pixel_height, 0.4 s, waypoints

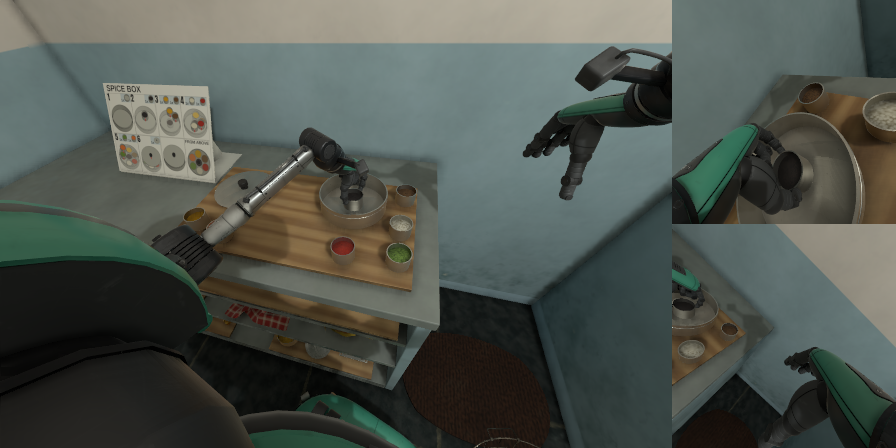R 341 250 342, 0 100 0, 10 0 100, 96, tips 15 -12 123, 21 106 124, 4 106 125, -13 107 122, -28 104 102. L 28 448 533, 0 100 0, -65 0 -76, 35, tips 15 -12 124, 15 -80 125, 6 -45 63, -10 -42 56, -22 -42 51. Base. Camera 505, -4 73 68, 100 5 0

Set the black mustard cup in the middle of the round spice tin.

R547168255 L353193056500500500505t500504500i500497500m500500500r500500500l500500500
